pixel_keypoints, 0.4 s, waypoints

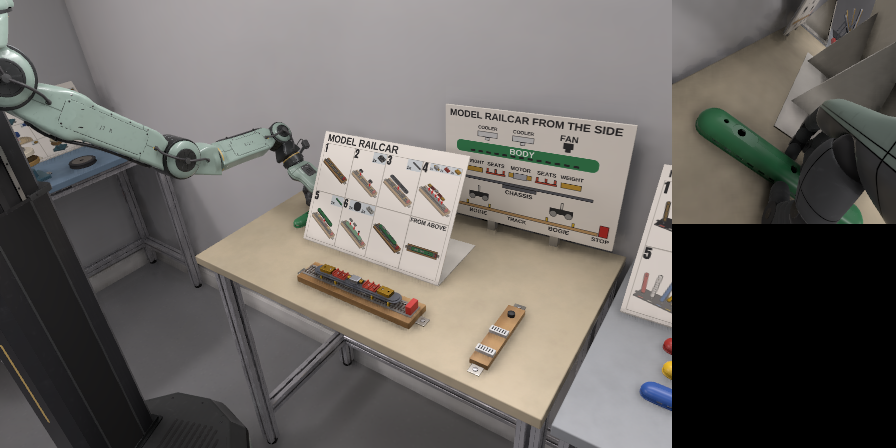R -39 -41 1513, 14 86 48, 75 23 -63, 17, tips 23 31 129, 23 80 130, 8 53 82, -14 48 73. Base. Camera 723, -12 -86 -51

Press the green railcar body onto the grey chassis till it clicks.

R479421497483474494489476500t501510496i502489496m500500496r500502496 B500500500
